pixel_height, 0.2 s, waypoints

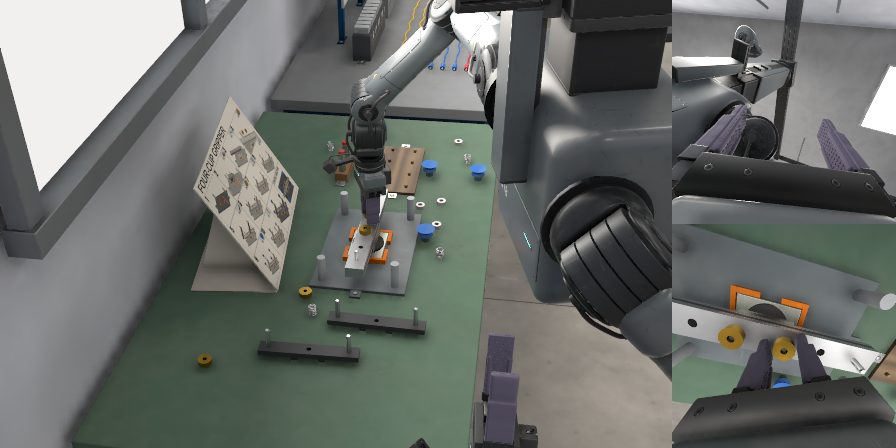R 34 1109 1667, 0 100 0, -23 0 97, 34. L 155 676 711, 8 -95 31, -13 -32 -94, 94. Base. Camera 1191, -2 56 83, 100 4 0

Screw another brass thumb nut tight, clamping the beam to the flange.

R369212083500496500466 B500500500
